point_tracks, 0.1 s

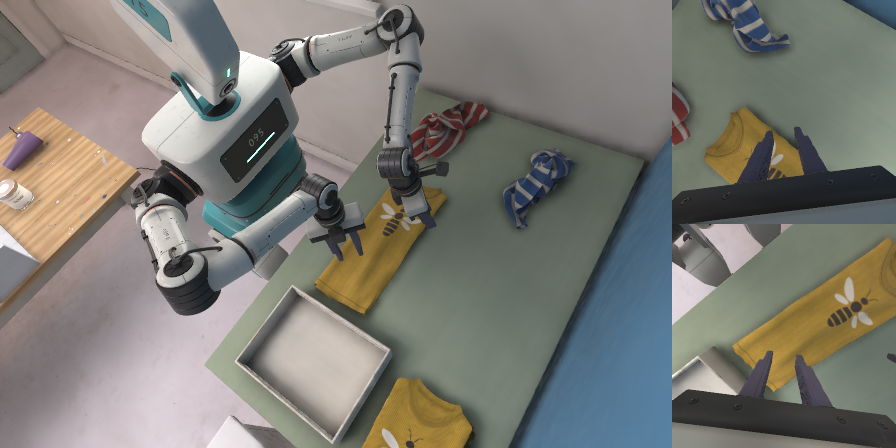R 35 72 1011, 27 53 80, 95 -28 -13, 41. L 238 -20 1028, 45 41 79, 13 85 -51, 38. Base. Camera 1004, -20 -49 -85
0: (336.2, 226.6, 0.915)
1: (337.2, 254.6, 1.015)
2: (360.2, 248.2, 1.007)
10: (413.4, 193.7, 0.933)
11: (430.1, 225.0, 1.013)
12: (424.4, 206.1, 1.043)
base: (0.000, 0.000, 0.000)

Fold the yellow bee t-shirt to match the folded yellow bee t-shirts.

0: (336.4, 218.0, 0.931)
1: (339.3, 248.7, 1.027)
2: (361.2, 239.7, 1.022)
10: (407.7, 197.1, 0.935)
11: (423.2, 230.6, 1.013)
12: (420.5, 210.1, 1.044)
